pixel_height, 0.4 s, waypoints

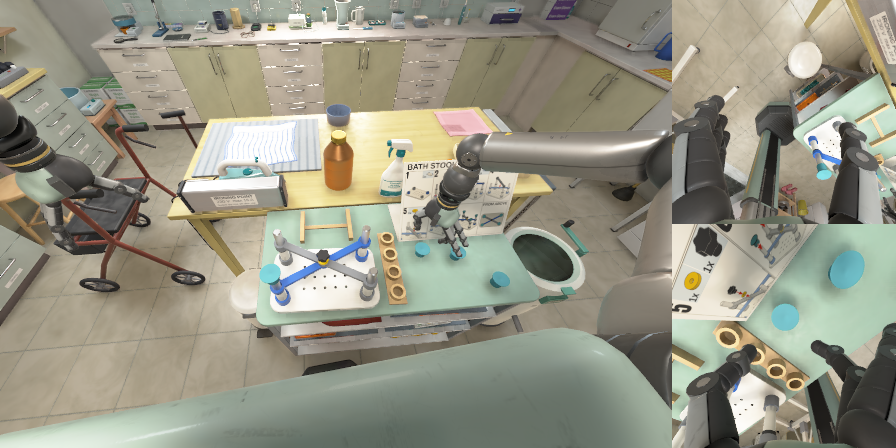R 303 624 423, 0 100 -1, 77 -1 -64, 63, tips 0 -42 145, 23 103 129, 0 39 147, -23 102 130. L -497 395 312, 0 100 -1, 64 1 77, 126, tips 0 76 145, 23 -74 147, 0 -74 147, -23 -74 147. Base. Camera 761, 0 80 59, 100 0 0

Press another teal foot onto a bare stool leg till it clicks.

R427240087501500500501t500500499i500500500m500500500r500499501 L104216365500500500500 B500500500
